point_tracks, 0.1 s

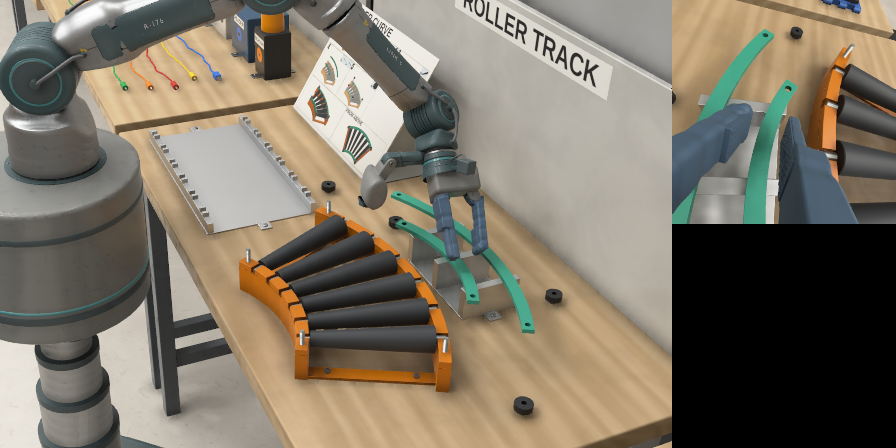R 205 48 1618, 15 96 -22, -97 10 -22, 32. Base. Camera 1838, 3 -85 -52
0: (443.0, 184.0, 1.645)
1: (469.9, 249.6, 1.624)
2: (441.1, 252.9, 1.613)
base: (0.000, 0.000, 0.000)

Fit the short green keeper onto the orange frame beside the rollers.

0: (442.9, 188.1, 1.650)
1: (469.7, 253.6, 1.629)
2: (441.0, 256.9, 1.617)
